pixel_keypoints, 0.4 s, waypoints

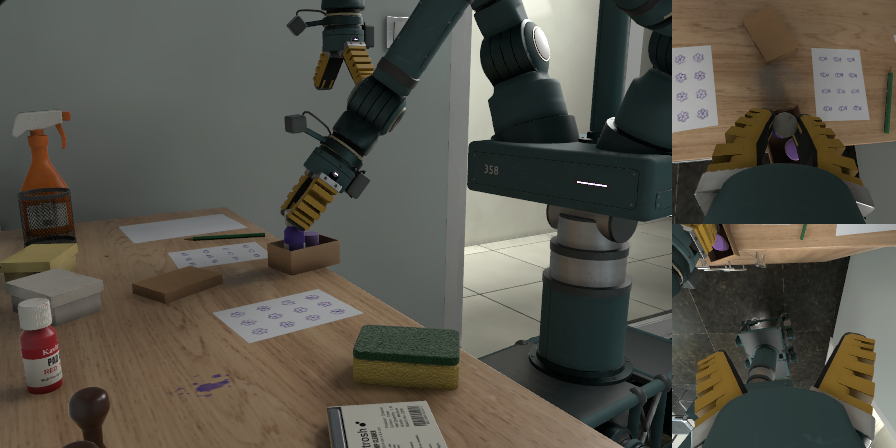R 14 -231 1041, 2 97 23, -56 -18 81, 87. L -57 -13 877, -59 81 2, -27 -22 94, 22. Camera 268, -2 -97 -23

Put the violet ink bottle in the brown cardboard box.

R506189500 L508387501456480509464492493
